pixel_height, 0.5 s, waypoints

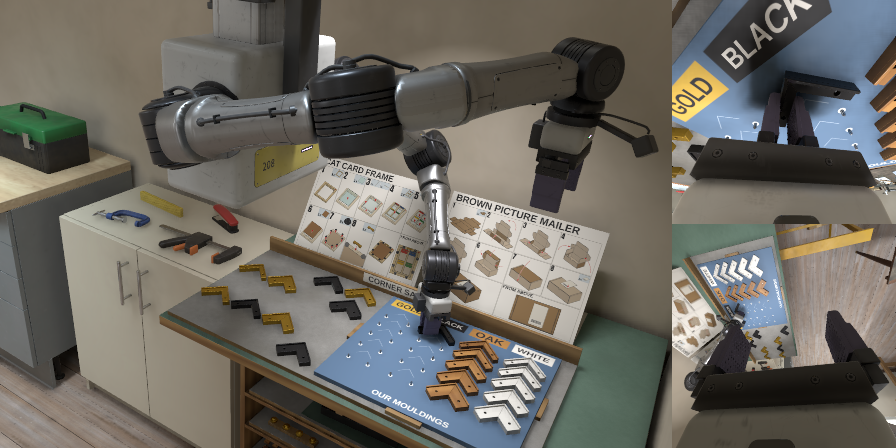R 338 313 816, 0 100 0, -53 0 -85, 94. L 290 862 1254, -1 100 0, 23 0 -97, 13. Base. Camera 902, 3 43 90, 100 -7 0

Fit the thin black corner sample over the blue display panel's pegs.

R554189589 L428326039500500500515
